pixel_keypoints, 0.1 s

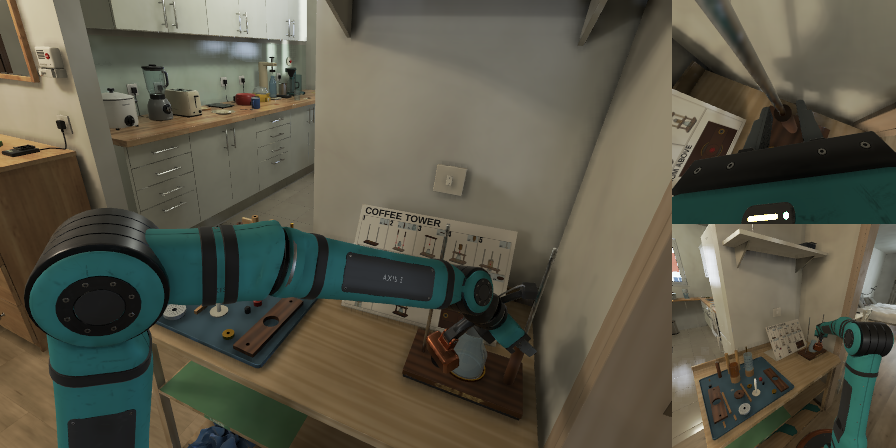R 387 246 747, 70 57 42, 17 44 -88, 34. Base. Camera 676, 4 -90 -44

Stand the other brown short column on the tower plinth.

R652630495 B500500500
